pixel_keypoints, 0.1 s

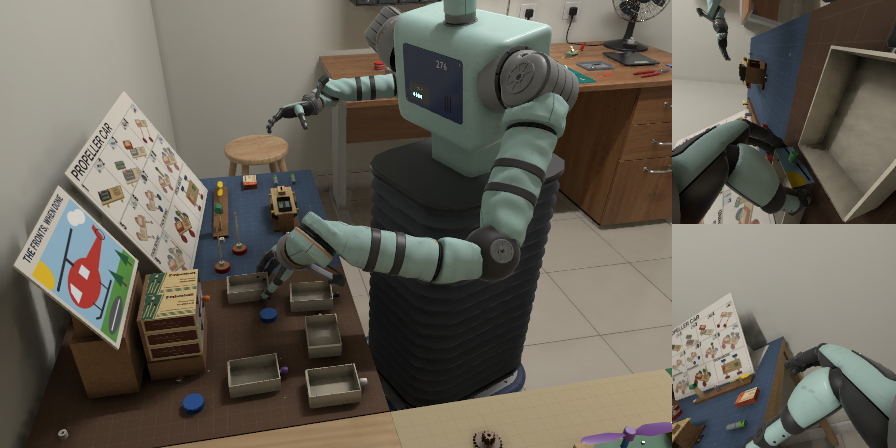R -133 -265 1484, -8 75 -66, -99 0 12, 81, tips 13 -10 103, 18 89 104, 3 90 105. L -133 113 1010, -56 76 35, 17 51 -84, 48, tips 13 -11 104, 17 -71 105, 4 -71 105. Base. Camera 637, -1 -85 -52

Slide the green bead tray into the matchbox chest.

R456315500 L461508492428594498426568486t501483498i500512499m500507499 B500500500
